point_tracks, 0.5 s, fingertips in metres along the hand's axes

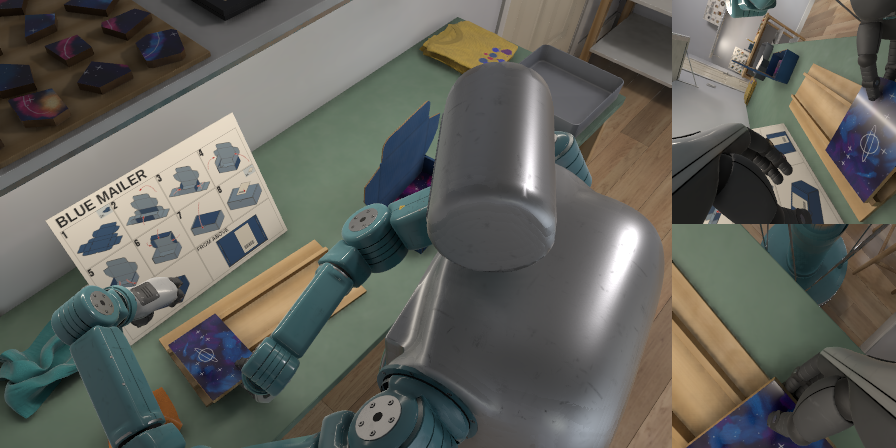R -176 267 1104, -64 -14 76, 36 81 45, 5, tips 15 42 123, 21 62 124, 4 62 125. L -319 154 1059, -24 37 90, -70 57 -42, 41, tips 15 -19 124, 21 -74 125, 4 -74 125. Base. Camera 1856, 1 -63 -77
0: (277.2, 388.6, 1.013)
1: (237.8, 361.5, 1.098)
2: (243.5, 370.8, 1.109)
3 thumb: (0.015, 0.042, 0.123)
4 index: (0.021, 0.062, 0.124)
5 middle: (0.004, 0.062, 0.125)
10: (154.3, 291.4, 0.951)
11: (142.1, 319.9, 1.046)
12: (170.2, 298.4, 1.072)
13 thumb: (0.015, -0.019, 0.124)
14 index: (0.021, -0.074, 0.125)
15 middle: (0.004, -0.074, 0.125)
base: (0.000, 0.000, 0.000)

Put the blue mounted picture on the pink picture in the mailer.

0: (273.5, 363.1, 0.951)
1: (238.0, 334.7, 1.043)
2: (242.6, 343.4, 1.051)
3 thumb: (0.019, 0.069, 0.110)
4 index: (0.020, 0.045, 0.118)
5 middle: (0.005, 0.050, 0.120)
10: (143.6, 286.2, 0.920)
11: (132.1, 316.1, 1.015)
12: (161.2, 294.1, 1.040)
14 index: (0.021, -0.075, 0.125)
